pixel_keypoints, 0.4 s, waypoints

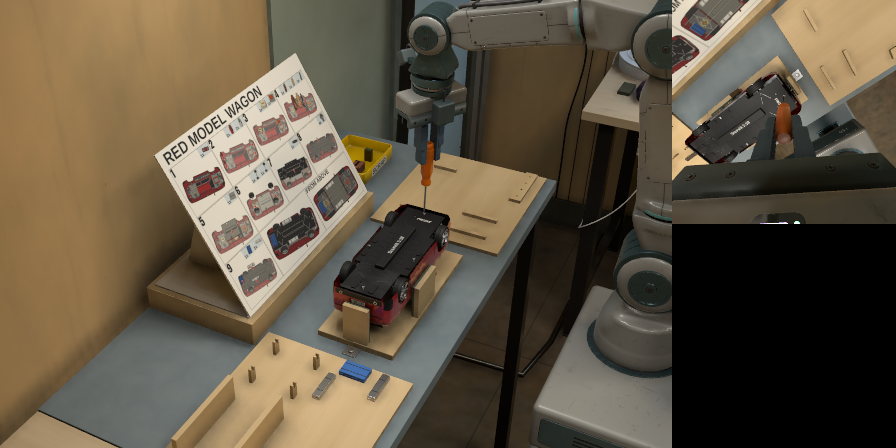R 155 -118 1508, 1 82 57, 87 -29 41, 17. Camera 983, -2 -82 -57

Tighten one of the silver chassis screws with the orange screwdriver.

R595298500591398500590389501
